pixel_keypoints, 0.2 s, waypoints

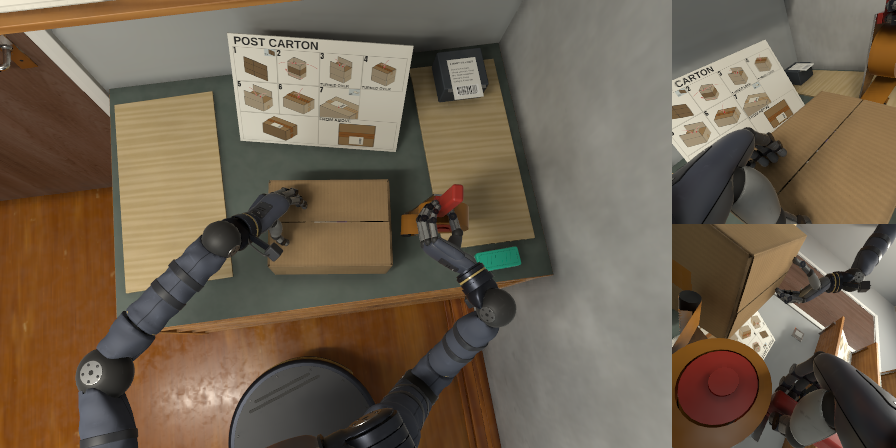R 214 -30 995, 7 -95 29, -100 -7 2, 16, tips 15 31 124, 22 63 125, 3 61 125, -12 61 121, -27 60 109. L -97 -4 1106, 33 28 90, -41 90 -14, 77, tips 18 0 124, 21 -91 126, 4 -91 125, -12 -92 121, -28 -94 108. Base. Camera 2034, 0 -23 -97

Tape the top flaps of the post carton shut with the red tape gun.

R592561503598477503588476503t496528488i499486495m501489495r500498500l500500500 L434473508449524508465470507t498497500i500500500r500500500l500500500 B500500500
